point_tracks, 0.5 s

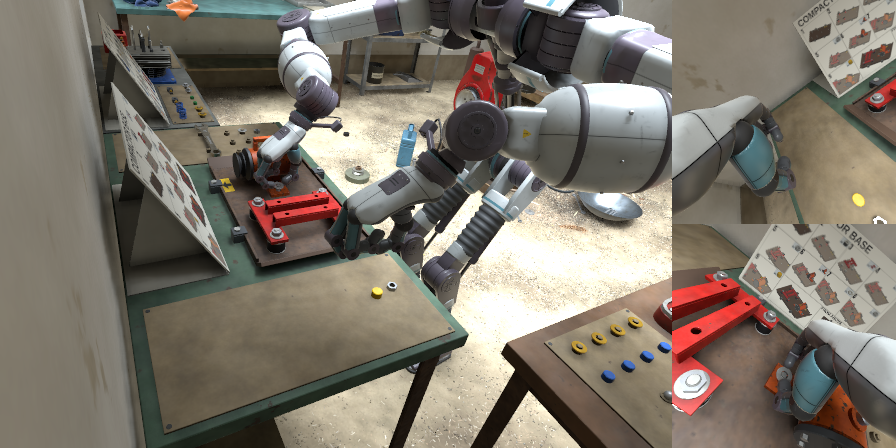R -157 -101 1132, -12 81 57, -82 24 -52, 11, tips 24 35 133, 26 78 135, 8 54 86. L 48 53 696, -12 81 57, 92 -12 37, 16, tips 24 -33 133, 26 -84 135, 9 -54 93. Base. Camera 608, 12 -81 -57
0: (277.8, 143.4, 1.064)
1: (281.0, 183.9, 1.140)
2: (270.6, 186.2, 1.124)
3: (0.024, 0.035, 0.133)
4: (0.026, 0.078, 0.135)
5: (0.008, 0.054, 0.086)
10: (378.1, 192.6, 0.627)
11: (374.6, 253.8, 0.702)
12: (354.7, 257.0, 0.689)
13: (0.024, -0.033, 0.133)
14: (0.026, -0.084, 0.135)
15: (0.009, -0.054, 0.093)
base: (0.000, 0.000, 0.000)

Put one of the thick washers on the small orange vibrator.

0: (277.8, 147.6, 1.071)
1: (280.6, 187.6, 1.147)
2: (270.9, 189.8, 1.131)
3: (0.024, 0.036, 0.132)
4: (0.026, 0.076, 0.134)
10: (377.9, 192.6, 0.627)
11: (374.3, 253.8, 0.702)
12: (354.6, 257.0, 0.689)
13: (0.024, -0.032, 0.133)
15: (0.009, -0.054, 0.092)
